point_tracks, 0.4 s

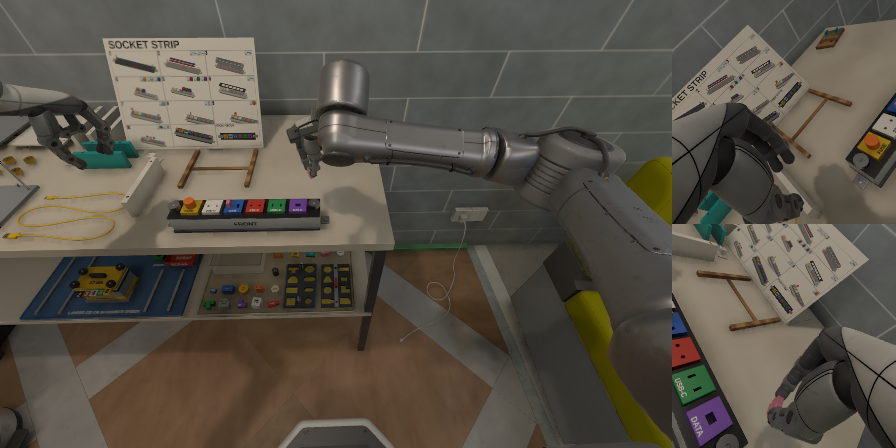R -58 -126 634, 0 64 76, -51 -66 56, 3, tips 16 37 134, 17 63 135, 7 49 68, -11 47 60. L -463 -131 536, 0 66 75, -32 71 -63, 33, tips 15 -26 134, 26 -76 135, 7 -75 135, -11 -43 71. Base. Camera 1370, 0 -66 -75
0: (304.7, 116.7, 0.543)
1: (311.6, 169.5, 0.628)
2: (306.9, 163.9, 0.641)
3: (0.016, 0.037, 0.134)
4: (0.017, 0.063, 0.135)
5: (0.007, 0.049, 0.068)
6: (-0.011, 0.047, 0.060)
10: (40.9, 89.0, 0.445)
11: (77.8, 161.5, 0.519)
12: (101.9, 145.9, 0.552)
13: (0.015, -0.026, 0.134)
14: (0.026, -0.076, 0.135)
15: (0.007, -0.075, 0.135)
16: (-0.011, -0.043, 0.071)
base: (0.000, 0.000, 0.000)

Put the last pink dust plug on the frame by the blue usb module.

0: (252.8, 124.9, 0.524)
1: (266.0, 177.8, 0.610)
2: (265.3, 171.8, 0.623)
3: (0.016, 0.058, 0.126)
4: (0.021, 0.042, 0.127)
5: (0.007, 0.049, 0.067)
10: (40.8, 89.2, 0.445)
11: (77.8, 161.6, 0.519)
12: (101.8, 145.9, 0.552)
15: (0.007, -0.076, 0.135)
16: (-0.011, -0.044, 0.070)
